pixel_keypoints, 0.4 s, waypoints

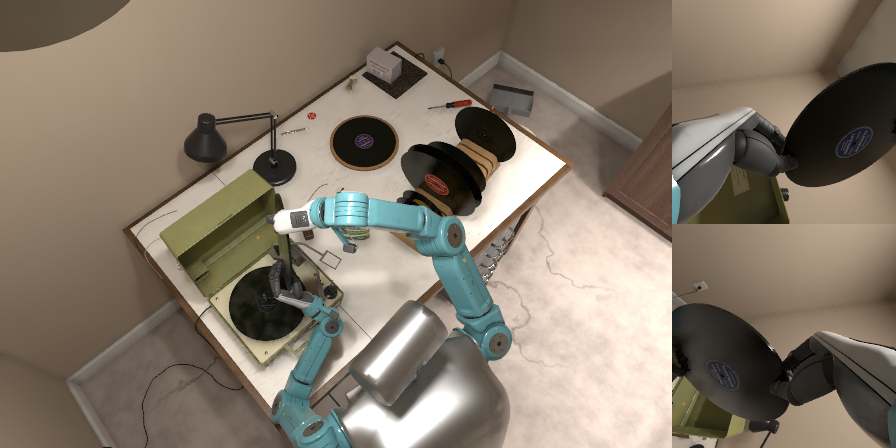R -121 -9 1181, -29 -9 95, -95 19 -27, 1, tips 15 37 124, 21 53 125, 4 53 125. L -143 110 1372, -15 -97 -19, 97 -18 16, 0, tips 15 -39 125, 21 -54 125, 5 -54 126. Base. Camera 1609, -5 -49 -87

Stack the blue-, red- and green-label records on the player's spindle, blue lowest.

R469495512453491507448491507t498517494i499490496m500495497 L429629485432563493428564491t505478492i499510496m499510495 B500501500
